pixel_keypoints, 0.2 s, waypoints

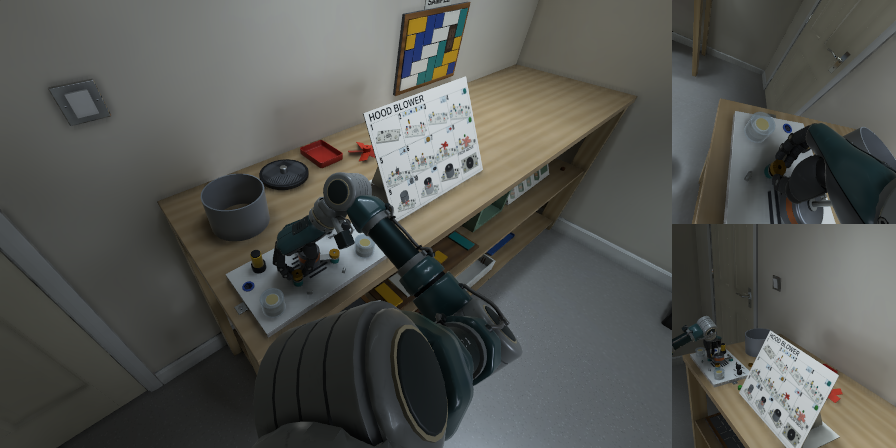R -83 103 703, -2 75 66, -99 6 -9, 16, tips 14 32 124, 24 65 125, 6 62 125, -10 43 56, -22 42 51. Base. Head -83 43. Camera 1488, 0 -73 -68

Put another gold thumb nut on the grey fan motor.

R457508500465570495457567506t501503499i500498499m500499500r500500501l500500500 B500500500 E500500
